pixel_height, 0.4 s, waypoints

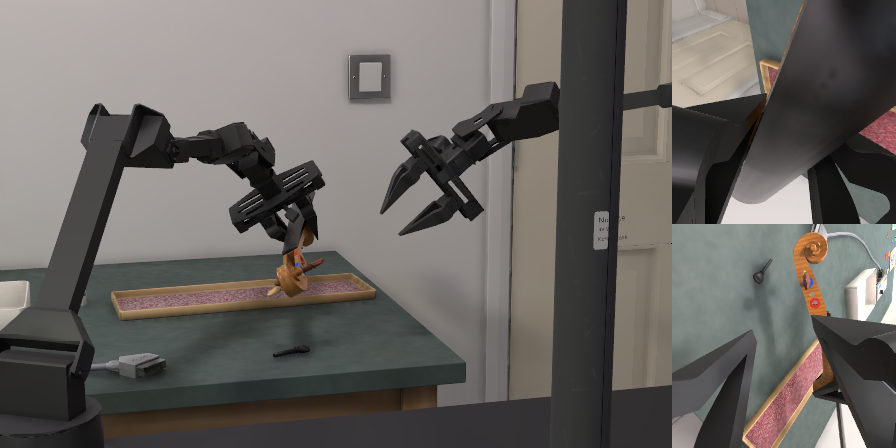R 82 281 1532, -75 65 -16, -63 -76 -14, 40. L -50 335 1680, 46 75 48, -87 50 4, 26. Camera 461, 0 18 98, 100 1 0

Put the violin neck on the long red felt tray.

R407204197501500500500 L293236125503525519491
